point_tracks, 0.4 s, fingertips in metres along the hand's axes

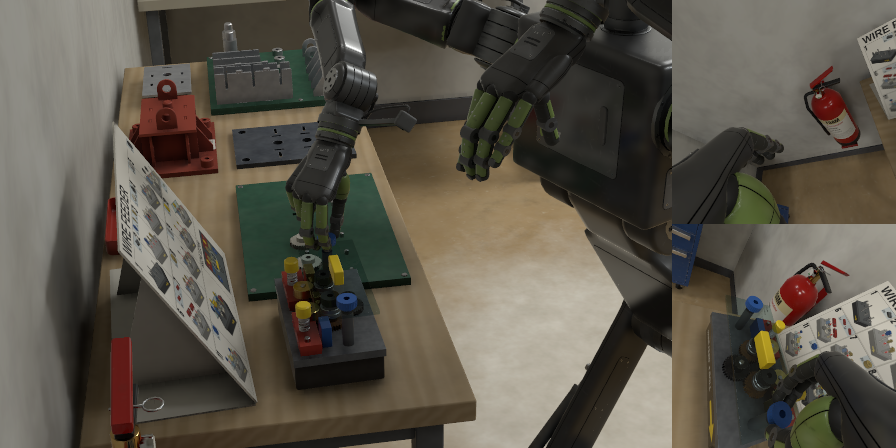R -13 18 1598, 2 87 49, -49 43 -75, 22, tips 16 28 124, 24 64 125, 7 66 126, -10 43 56, -22 42 51. L 188 -81 1166, 4 88 48, 85 -28 45, 96, tips 15 12 123, 21 -106 124, 4 -106 125, -13 -107 122, -28 -104 102. Base. Camera 1766, -4 -88 -47
0: (324.0, 162.5, 1.539)
1: (333.4, 229.3, 1.613)
2: (319.2, 241.8, 1.582)
3 thumb: (0.016, 0.028, 0.124)
4 index: (0.024, 0.064, 0.125)
5 middle: (0.007, 0.066, 0.126)
6 ring: (-0.010, 0.043, 0.056)
7 little: (-0.022, 0.042, 0.051)
10: (513.4, 41.5, 1.109)
11: (550.0, 134.7, 1.192)
12: (466.8, 161.8, 1.140)
13 thumb: (0.015, 0.012, 0.123)
14 index: (0.021, -0.106, 0.124)
15 middle: (0.004, -0.106, 0.125)
16 ring: (-0.013, -0.107, 0.122)
17 little: (-0.028, -0.104, 0.102)
base: (0.000, 0.000, 0.000)

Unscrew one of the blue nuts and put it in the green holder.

0: (322.5, 162.8, 1.538)
1: (341.7, 233.3, 1.602)
2: (309.3, 238.3, 1.592)
3 thumb: (0.015, 0.024, 0.124)
4 index: (0.024, 0.067, 0.125)
5 middle: (0.007, 0.070, 0.126)
6 ring: (-0.010, 0.042, 0.058)
10: (512.5, 40.7, 1.110)
11: (549.1, 133.9, 1.193)
12: (465.9, 160.8, 1.141)
